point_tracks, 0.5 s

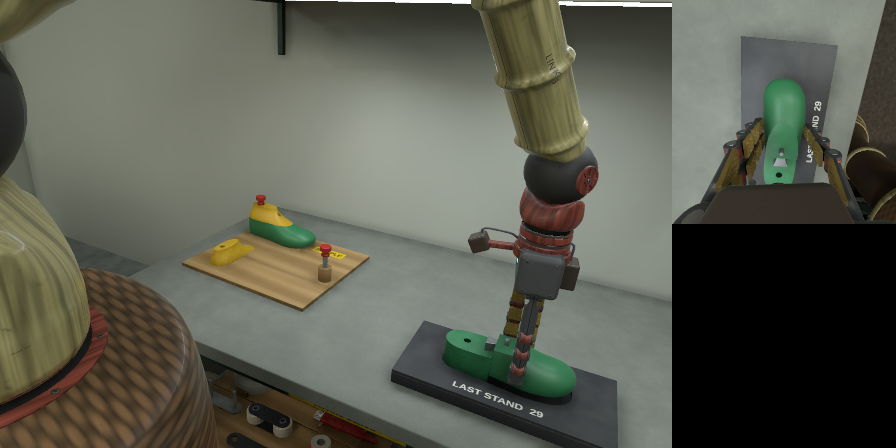R 263 192 689, -4 93 38, -36 34 -87, 63. Camera 495, 4 -92 -38
0: (533.2, 282.8, 0.644)
1: (517.3, 339.8, 0.725)
2: (515.7, 373.2, 0.653)

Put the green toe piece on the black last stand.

0: (530.9, 290.6, 0.649)
1: (515.5, 347.8, 0.726)
2: (513.9, 378.5, 0.661)
